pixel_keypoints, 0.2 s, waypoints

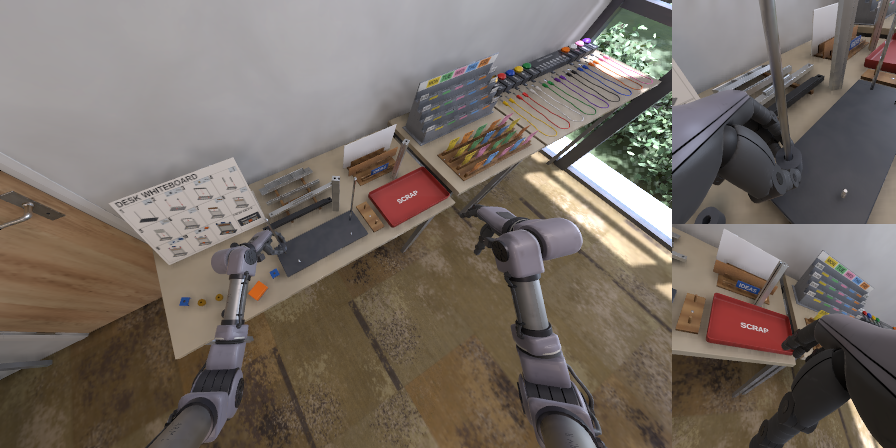R 400 25 659, 0 45 89, 0 -89 45, 96, tips 15 -12 123, 26 105 124, 5 106 125, -16 106 122, -40 102 103. L -211 87 857, 49 38 79, -1 90 -43, 22, tips 15 -29 124, 22 -67 125, 5 -65 125, -12 -43 56, -28 -40 51. Base. Head 0 63. Camera 891, 0 -45 -89

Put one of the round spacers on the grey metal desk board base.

R660481500t500500500 L424523536446542537446532529t503475491i499514496m500514494r500500500l500501501 B499500500 E498501
